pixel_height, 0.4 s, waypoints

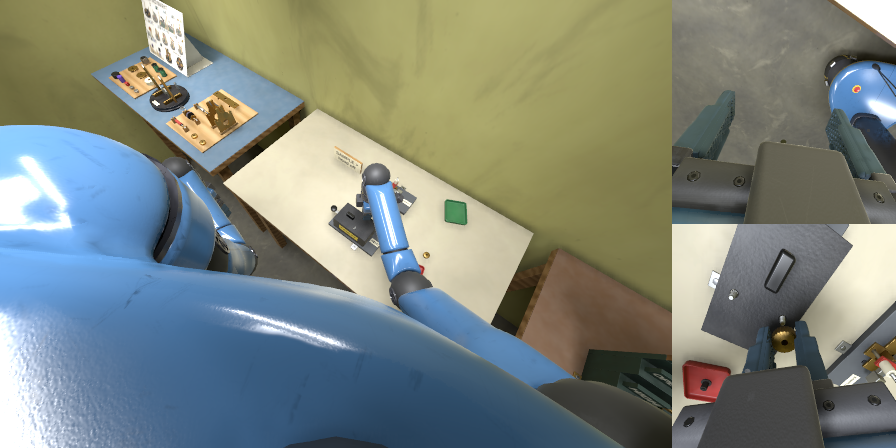R 114 737 395, 0 100 0, -3 0 100, 24. L -451 733 412, 0 100 0, 93 0 -37, 94. Base. Camera 855, 0 90 43, 100 0 0

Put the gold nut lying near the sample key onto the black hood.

R363214113500490501477 L215208123 B500500500
